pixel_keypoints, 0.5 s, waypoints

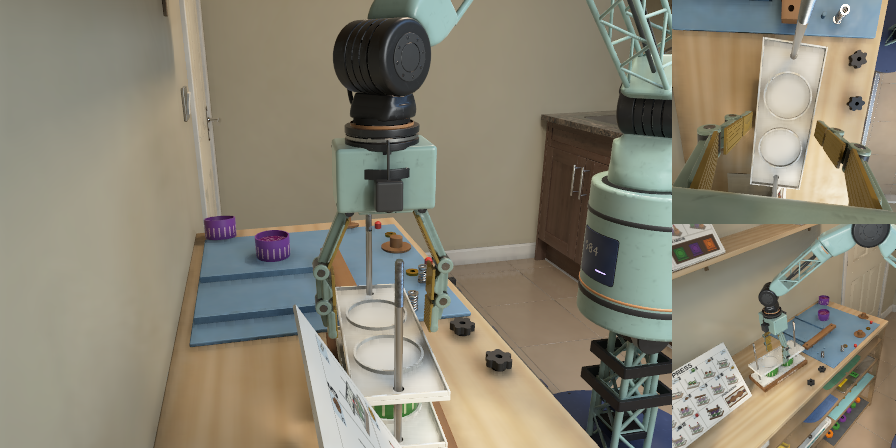R 62 127 746, 3 95 32, 100 -5 6, 122. Camera 486, -3 -95 -32

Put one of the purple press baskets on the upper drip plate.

R527462594490580592567574588
